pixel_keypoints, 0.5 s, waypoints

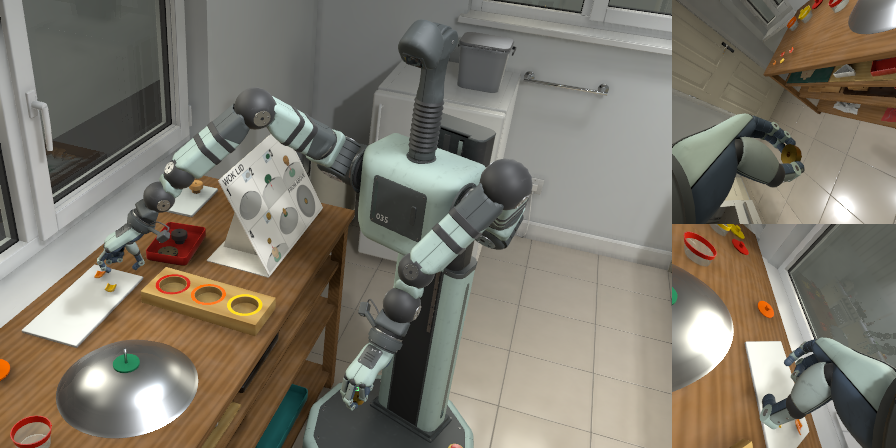R -497 106 1637, -7 86 51, -95 10 -30, 30, tips 12 10 96, 13 68 96, 5 37 60, -8 34 54. L 40 332 1350, -6 86 51, 65 -36 67, 20, tips 12 -22 104, 20 -54 105, 5 -55 105, -9 -36 47. Base. Camera 1131, 7 -85 -51

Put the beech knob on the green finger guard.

R288459567304523561280522568t500496498i500505499m500500502r500499502 L525685500524751496515762504t501490497i499505499m500504498r500500500 B500500500
